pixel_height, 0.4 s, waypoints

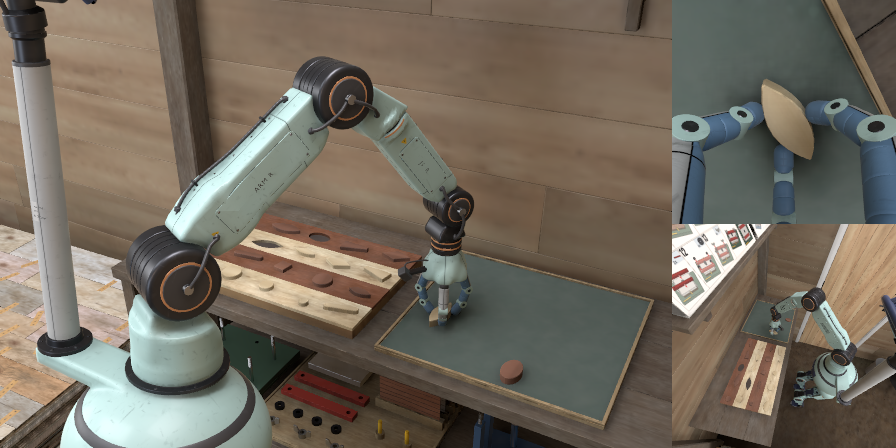R 192 876 1230, 0 100 0, 14 0 99, 39, tips 0 -26 147, 24 14 147, -24 14 147. Base. Camera 904, -1 48 88, 100 3 0

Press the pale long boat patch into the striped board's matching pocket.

R441304045500499499485t500503498i494497498m504498498 B500500500
